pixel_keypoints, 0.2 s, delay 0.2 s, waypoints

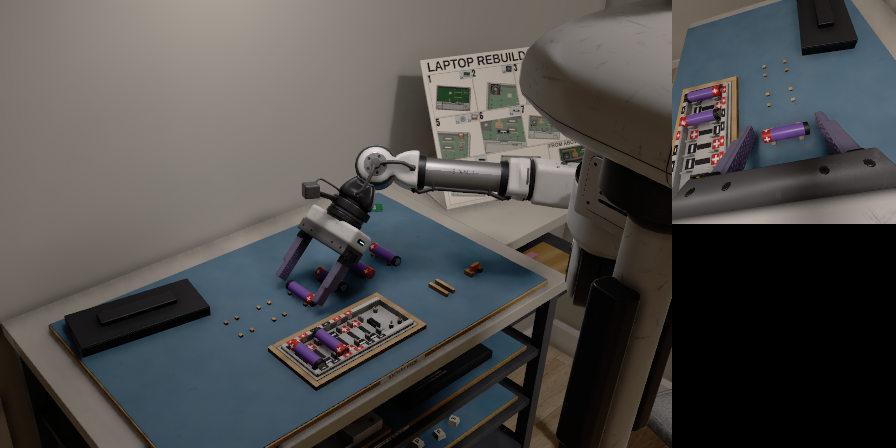R -55 97 1230, -54 84 -4, -65 -38 65, 84. Camera 732, 1 -87 -50

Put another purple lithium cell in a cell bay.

R505495500480604508451573493
